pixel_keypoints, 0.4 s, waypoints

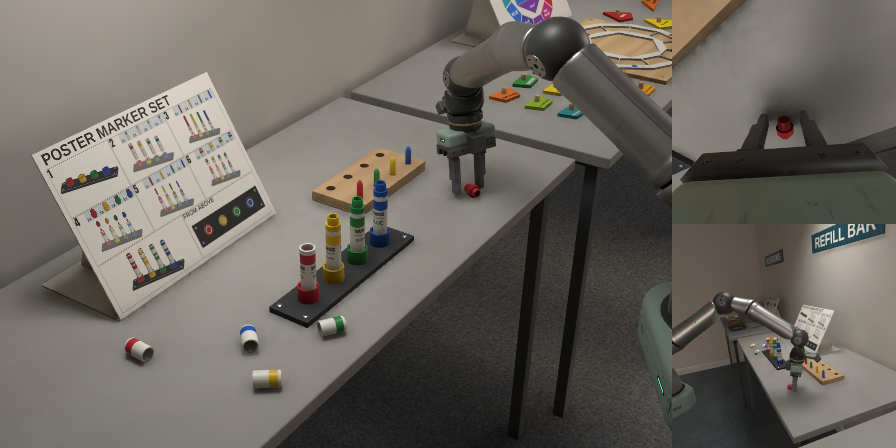R 266 -79 1933, 9 92 37, 88 -25 41, 45. Base. Camera 1712, -1 -86 -51

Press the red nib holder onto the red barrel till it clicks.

R627356500625443505635438496 B500500500
